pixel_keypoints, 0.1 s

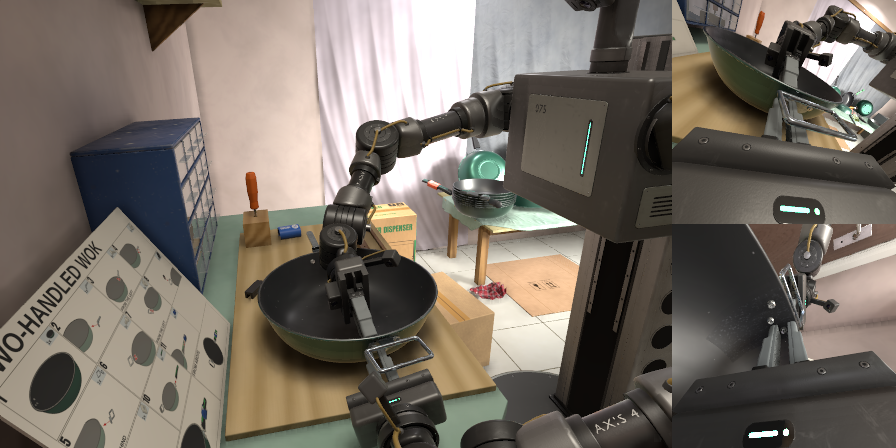R 50 170 628, 22 59 -77, -9 -78 -62, 12. L 59 195 603, -16 -36 92, 95 -31 4, 7. Base. Camera 475, -5 -93 -36

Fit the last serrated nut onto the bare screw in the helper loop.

R512583500532672494531660506 L564797500546695500533701500 B500500500
